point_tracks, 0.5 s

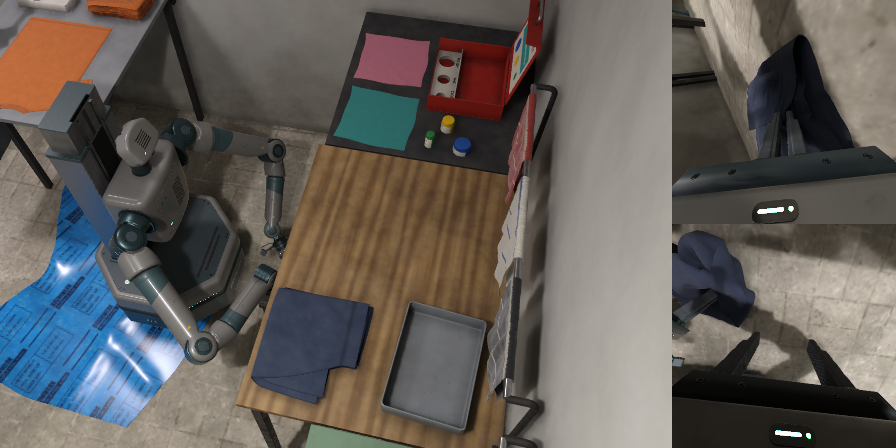R -245 325 2425, 2 54 84, -22 82 -52, 89. L -143 243 2706, 51 85 14, -35 5 94, 10. Base. Camera 2436, -2 -54 -84
0: (268.9, 292.2, 2.324)
1: (276.1, 293.7, 2.454)
2: (268.5, 318.5, 2.397)
10: (287.9, 255.5, 2.688)
11: (301.3, 278.4, 2.720)
12: (303.3, 278.7, 2.691)
base: (0.000, 0.000, 0.000)

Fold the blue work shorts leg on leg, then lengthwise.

0: (268.8, 292.2, 2.324)
1: (276.0, 293.7, 2.454)
2: (268.5, 318.5, 2.397)
10: (288.3, 255.9, 2.688)
11: (302.0, 278.9, 2.715)
12: (303.3, 279.0, 2.696)
